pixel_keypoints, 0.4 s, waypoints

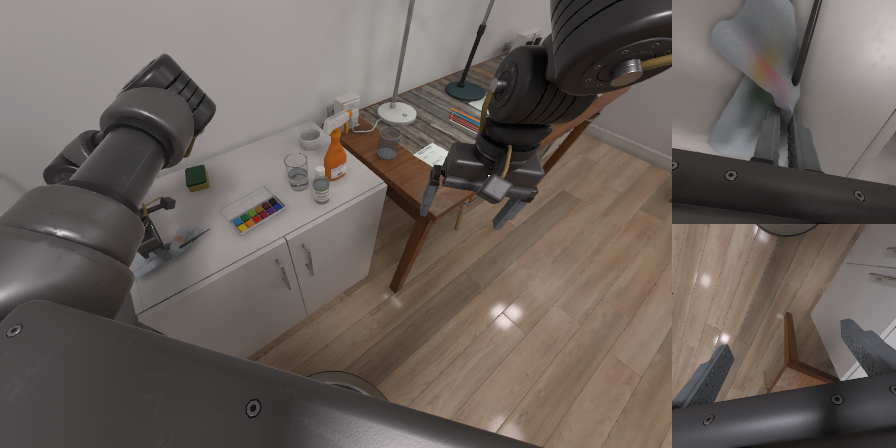R 212 -16 431, 0 61 79, -97 -19 15, 110. L -460 82 685, -1 61 80, 64 61 -46, 9. Base. Camera 619, 0 -61 -79

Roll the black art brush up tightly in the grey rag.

R659398500 L281476470313525478311517472 B500500500
